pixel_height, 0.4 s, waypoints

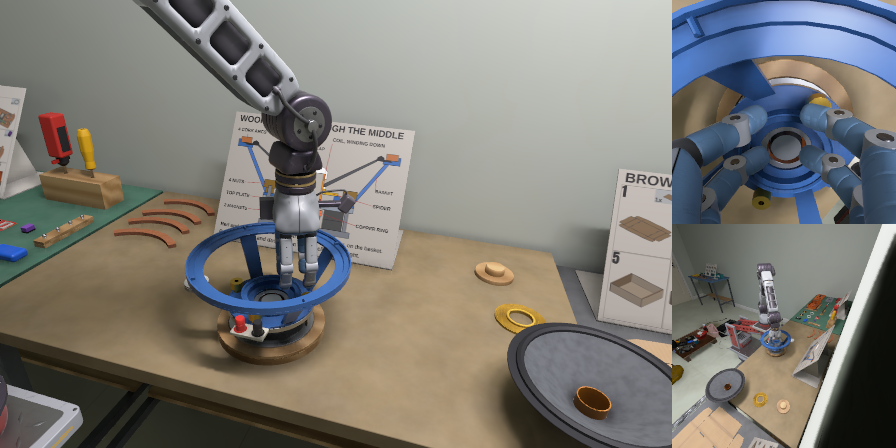R -50 385 583, 0 100 0, 21 0 -98, 24, tips 18 -20 147, 18 20 146, -18 20 147, -18 -20 147. Base. Camera 488, 2 45 89, 100 -5 0

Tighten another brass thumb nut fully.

R295279104500552500500i500501500m500500500r500501500 B500500500
